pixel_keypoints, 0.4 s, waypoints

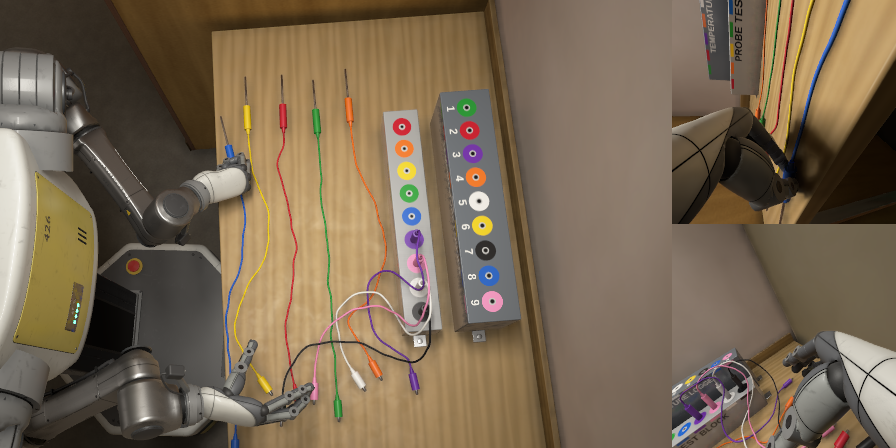R -98 246 1225, 56 -52 65, 76 63 -16, 104, tips 9 -10 133, 25 112 135, 7 113 135, -11 113 131. L -220 -125 1523, -8 -53 85, -99 12 -2, 1, tips 17 -38 134, 17 -64 136, 7 -47 78, -10 -44 70. Base. Camera 1460, -1 -24 -97

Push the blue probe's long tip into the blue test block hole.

R397785500416677500469748500i500500500m500500500r500500500 L393449491391409492398407492t503476491i505525489m500500495r500500496 B500500500
